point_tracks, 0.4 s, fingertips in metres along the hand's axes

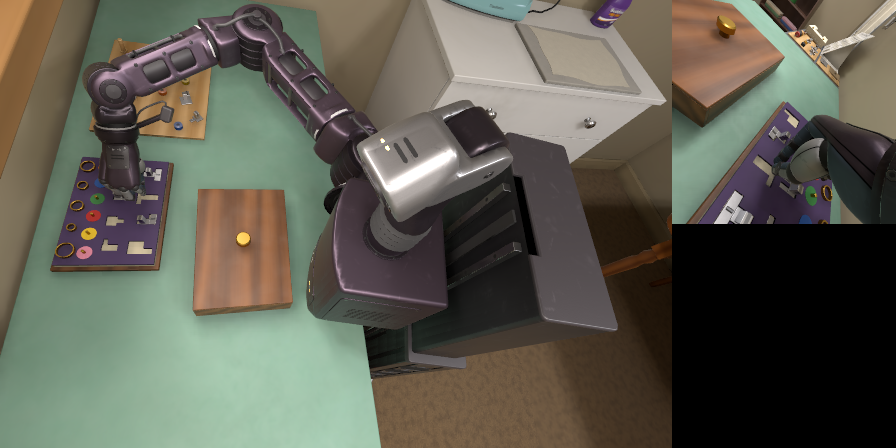R -385 -66 667, -24 36 90, 7 93 -35, 0, tips 11 33 105, 15 42 105, 5 37 61, -9 34 54, -18 33 49. Base. Camera 1490, 23 -44 -87
0: (119.6, 157.3, 0.558)
1: (141.0, 185.0, 0.670)
2: (139.6, 194.2, 0.663)
3 thumb: (0.011, 0.033, 0.105)
4 index: (0.015, 0.042, 0.105)
5 middle: (0.005, 0.037, 0.061)
6 ring: (-0.009, 0.034, 0.054)
7 little: (-0.018, 0.033, 0.049)
base: (0.000, 0.000, 0.000)

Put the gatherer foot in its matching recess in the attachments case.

0: (116.6, 168.1, 0.552)
1: (139.9, 186.3, 0.668)
2: (139.1, 196.0, 0.663)
3 thumb: (0.013, 0.036, 0.104)
4 index: (0.015, 0.043, 0.105)
7 little: (-0.017, 0.033, 0.049)
